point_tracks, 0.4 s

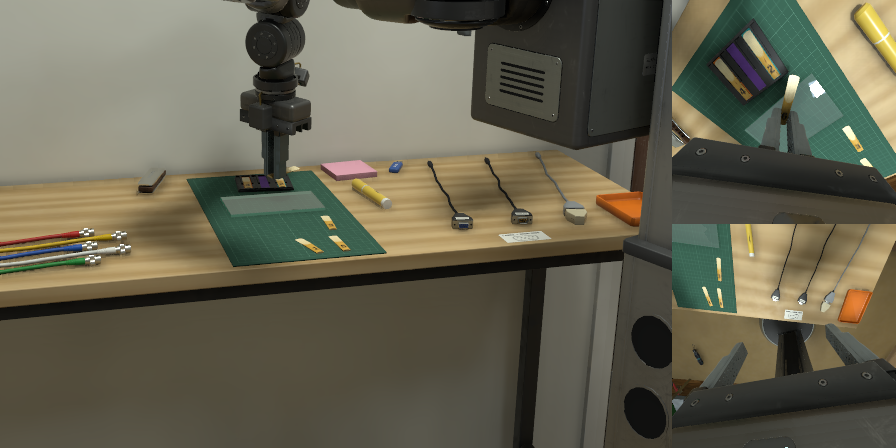R 227 -284 1586, -1 94 33, 81 -18 55, 110. L -97 -88 1788, -2 92 38, 77 26 -58, 11. Base. Camera 555, 1 -94 -33
0: (500.8, -64.8, 1.547)
1: (461.0, 26.2, 1.551)
2: (528.5, 18.7, 1.622)
10: (274.4, 95.4, 1.742)
11: (281.2, 170.4, 1.779)
12: (267.0, 166.0, 1.797)
base: (0.000, 0.000, 0.000)

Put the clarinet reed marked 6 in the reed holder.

0: (500.7, -65.0, 1.547)
1: (460.9, 26.0, 1.551)
2: (528.5, 18.5, 1.622)
10: (268.7, 92.2, 1.767)
11: (277.0, 164.4, 1.813)
12: (260.0, 163.2, 1.816)
